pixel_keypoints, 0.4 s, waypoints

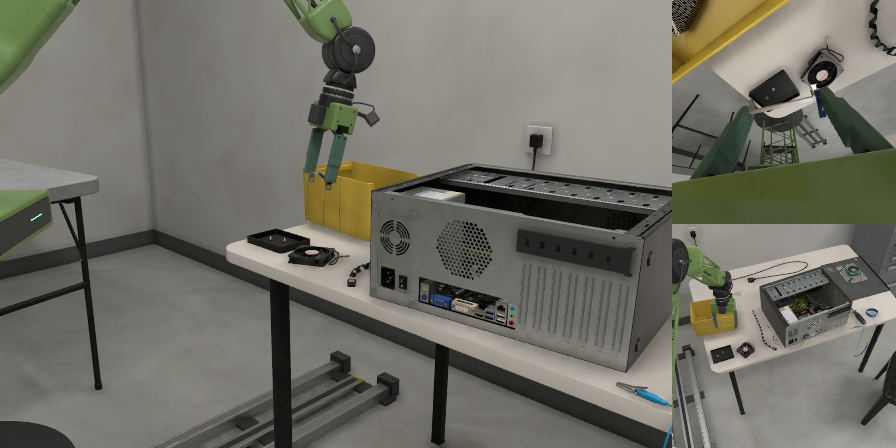R -32 -102 1248, -23 96 15, 43 24 -87, 89. Base. Camera 383, 0 -96 -27

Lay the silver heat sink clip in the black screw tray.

R453379527427460509459472531 B500500500
